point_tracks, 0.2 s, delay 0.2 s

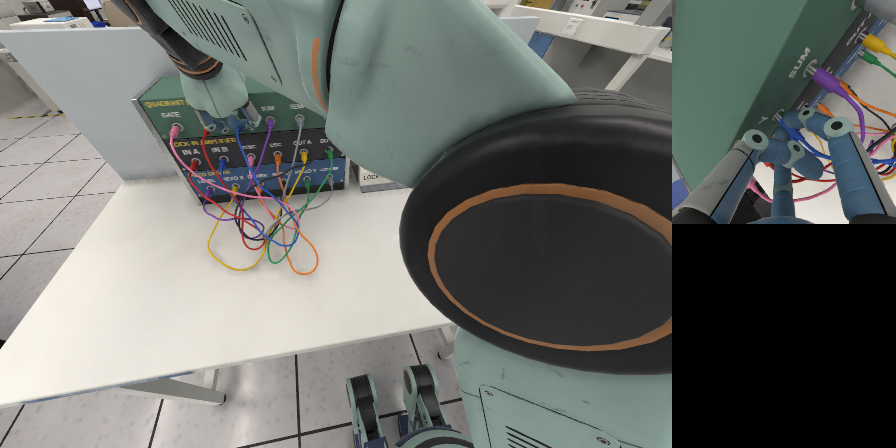R -192 -199 438, -11 9 99, 15 99 -7, 17, tips 0 28 101, 10 3 143, -10 4 143. Base. Head -9 49. Camera 1276, 0 -66 -75
0: (209.9, 75.8, 0.319)
1: (236.0, 112.1, 0.439)
2: (238.2, 130.0, 0.437)
3: (0.000, 0.028, 0.101)
4: (0.010, 0.003, 0.143)
5: (-0.010, 0.004, 0.143)
base: (0.000, 0.000, 0.000)
head: (-0.150, 0.851)

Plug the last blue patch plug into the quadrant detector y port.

0: (211.0, 75.7, 0.324)
1: (236.6, 112.7, 0.444)
2: (238.6, 127.9, 0.442)
3: (0.000, 0.028, 0.100)
4: (0.018, 0.008, 0.142)
5: (-0.018, 0.008, 0.142)
head: (-0.153, 0.851)
